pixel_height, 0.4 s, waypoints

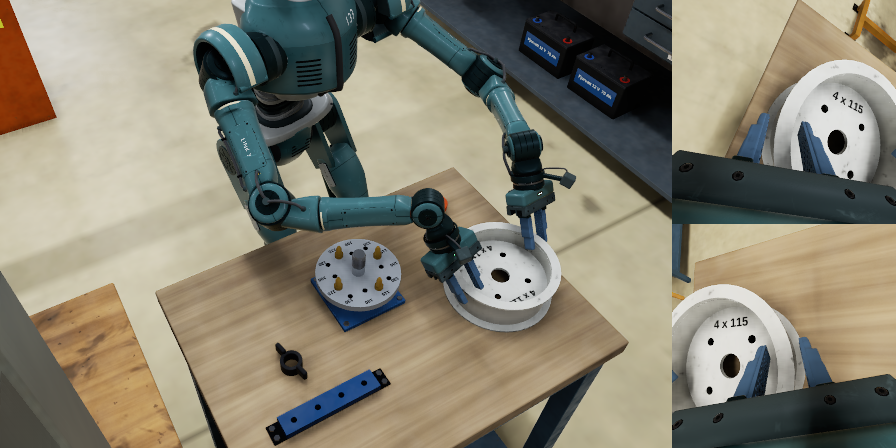R 271 1056 767, 46 83 -30, -75 19 -63, 36. L 433 1060 903, 20 83 -53, -75 -22 -63, 36. Base. Camera 1137, 0 75 67, 100 0 0

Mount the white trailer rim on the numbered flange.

R470292074500500500500 L535244068500500500500 B500500500
